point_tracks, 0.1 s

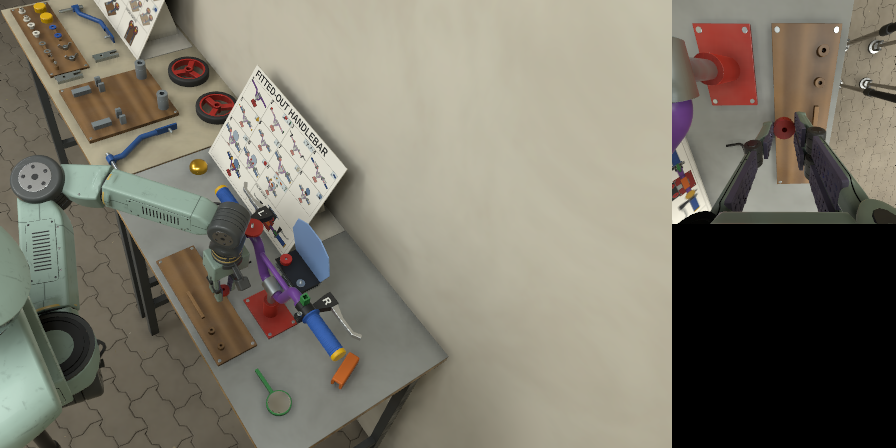R -254 142 1353, -19 57 80, -82 36 -45, 25. Base. Camera 1263, 14 -61 -78
0: (225.2, 258.0, 1.257)
1: (231.8, 281.8, 1.363)
2: (213.8, 289.9, 1.342)
base: (0.000, 0.000, 0.000)

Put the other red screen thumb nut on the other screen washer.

0: (226.8, 253.5, 1.225)
1: (231.4, 276.9, 1.331)
2: (225.6, 283.3, 1.321)
